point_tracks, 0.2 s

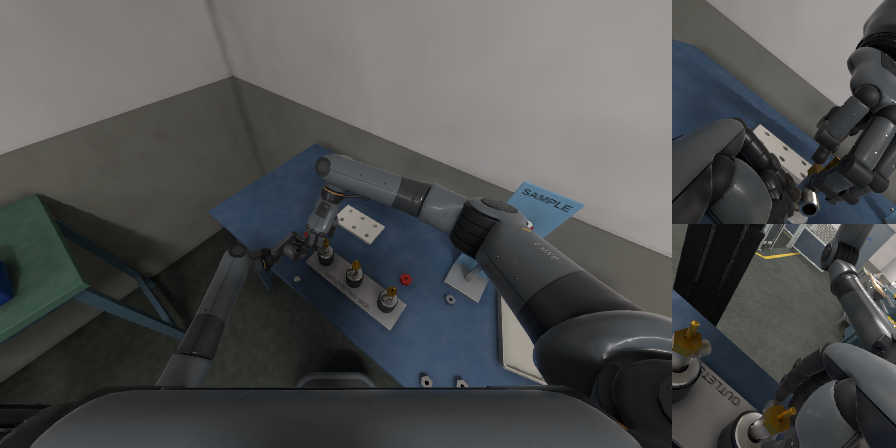R -32 50 688, -1 61 79, -57 65 -50, 38, tips 17 19 123, 26 74 125, 6 74 124, -13 40 67. L -68 81 713, 96 26 12, -13 78 -61, 0, tips 23 -44 81, 23 -47 124, 6 -44 75, -13 -40 67. Base. Head 0 52. Camera 696, 0 -62 -79
0: (323.2, 214.3, 0.593)
1: (330.0, 233.1, 0.702)
2: (318.7, 246.0, 0.673)
3: (0.017, 0.019, 0.123)
4: (0.026, 0.074, 0.125)
5: (0.006, 0.074, 0.124)
6: (-0.013, 0.040, 0.067)
10: (276.3, 238.9, 0.699)
11: (313.0, 251.0, 0.707)
12: (314.2, 245.7, 0.719)
13: (0.023, -0.044, 0.081)
14: (0.023, -0.047, 0.124)
15: (0.006, -0.044, 0.075)
16: (-0.013, -0.040, 0.067)
base: (0.000, 0.000, 0.000)
head: (0.000, 0.907)

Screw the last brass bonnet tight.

0: (322.4, 214.7, 0.593)
1: (326.3, 232.3, 0.705)
2: (321.7, 247.6, 0.670)
3: (0.017, 0.020, 0.123)
10: (276.2, 239.0, 0.698)
11: (313.0, 251.1, 0.707)
12: (314.2, 245.7, 0.719)
13: (0.023, -0.044, 0.080)
14: (0.023, -0.048, 0.124)
